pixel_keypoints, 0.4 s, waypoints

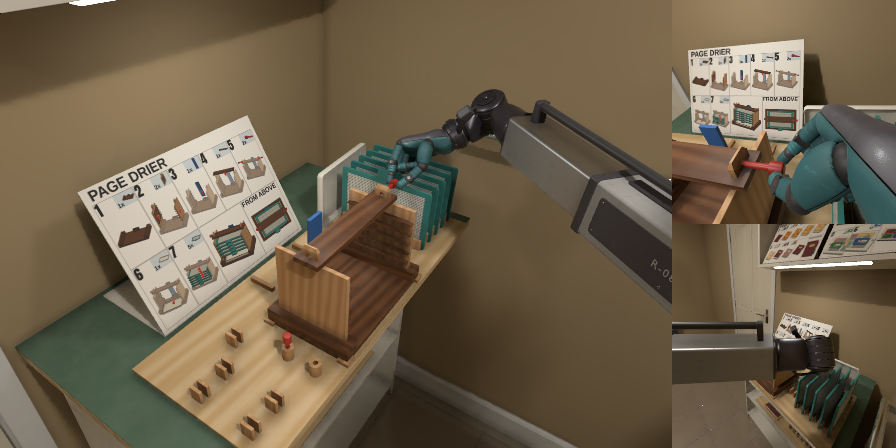R 127 -87 983, -45 89 -6, -79 -36 50, 0, tips 15 40 121, 16 65 122, 7 32 70, -8 28 65, -17 31 57. Base. Camera 695, 2 -82 -57

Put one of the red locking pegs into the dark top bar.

R584361493564441491552435494t501510496i501490498m500500500r500500499l501500501 B500500500
